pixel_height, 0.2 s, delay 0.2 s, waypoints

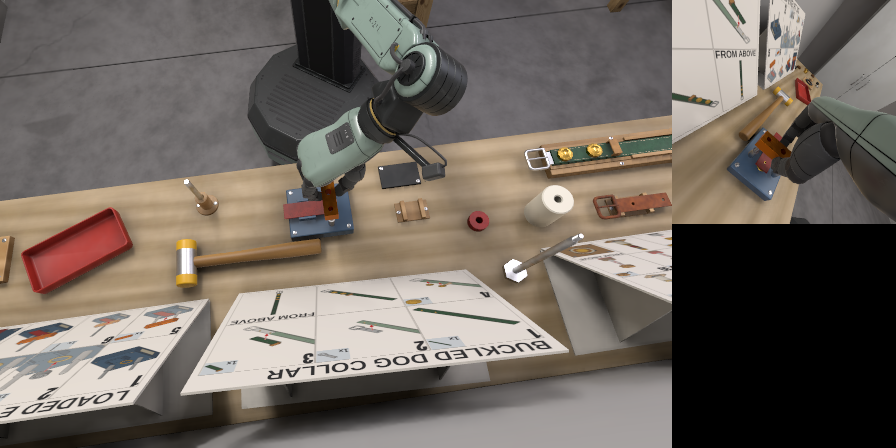R -23 607 278, -9 100 2, -96 -8 -27, 9, tips 20 36 148, 21 73 150, 8 54 76, -13 51 68. Base. Camera 708, -1 94 34, 100 1 0

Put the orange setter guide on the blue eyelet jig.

R327192094500500500491t503522493i504479492m500500500r500499500 B500500501
